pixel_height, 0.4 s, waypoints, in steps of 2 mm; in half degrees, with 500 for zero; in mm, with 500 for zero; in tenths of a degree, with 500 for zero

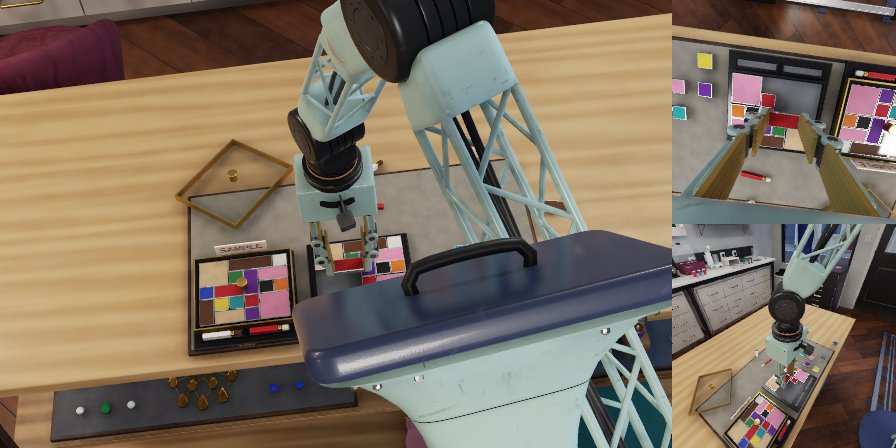R -98 1426 978, 2 100 0, -100 2 -8, 51. Base. Camera 2301, -7 80 59, 100 8 0

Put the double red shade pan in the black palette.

R343261434500500502496 B500500500
